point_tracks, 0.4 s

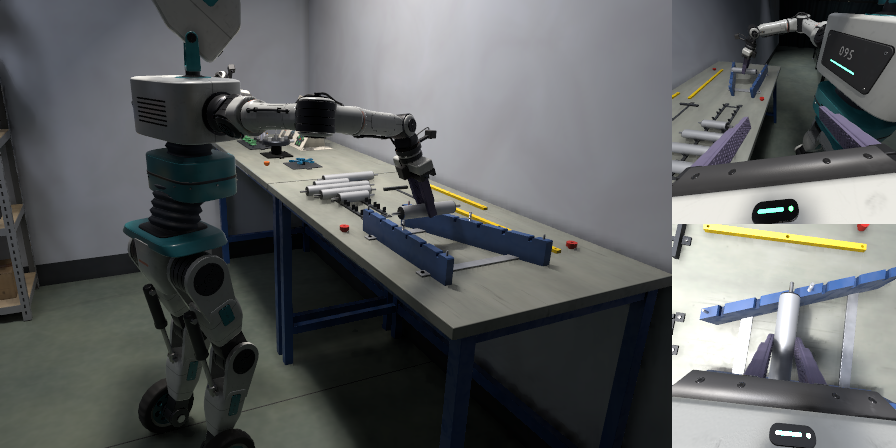R 257 -40 1446, 34 83 45, 41 30 -86, 37. L -315 -375 1789, 44 64 -62, -81 0 -58, 128. Base. Camera 523, 1 -95 -32
0: (414.8, 171.7, 1.392)
1: (420.5, 206.1, 1.470)
2: (432.0, 211.7, 1.421)
10: (233.8, 98.5, 1.864)
11: (224.8, 112.7, 1.746)
12: (263.7, 118.1, 1.832)
base: (0.000, 0.000, 0.000)

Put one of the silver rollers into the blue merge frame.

0: (415.1, 171.6, 1.389)
1: (421.9, 206.6, 1.463)
2: (431.5, 211.2, 1.422)
10: (233.7, 98.5, 1.864)
11: (224.7, 112.7, 1.746)
12: (263.6, 118.0, 1.832)
